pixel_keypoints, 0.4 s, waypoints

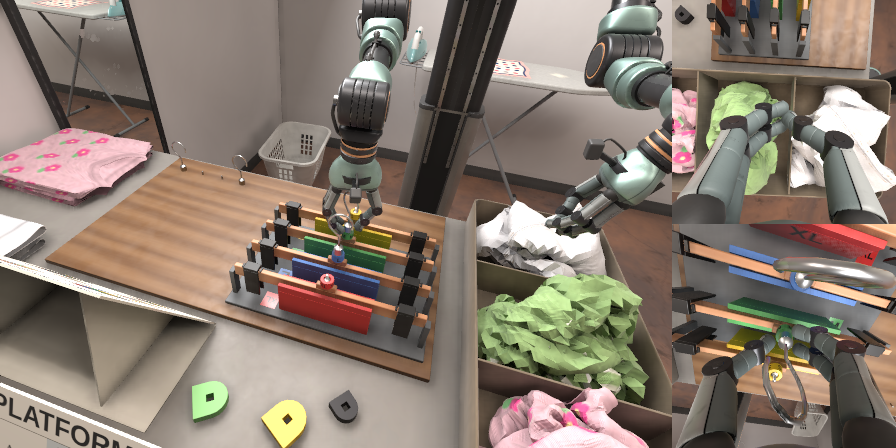R 26 -1 677, -7 76 64, -100 -5 -5, 18, tips 0 -18 146, 12 17 146, -12 17 146. L 370 -1 582, -46 60 66, 28 -60 75, 0, tips 0 6 144, 12 -3 146, -12 -3 146. Base. Camera 1397, 6 -76 -64

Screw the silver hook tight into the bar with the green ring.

R518418504516492517507503489t500500500i500500500m500501501 L794423500720492500722503500t500500500i500501500m500501500 B500500500
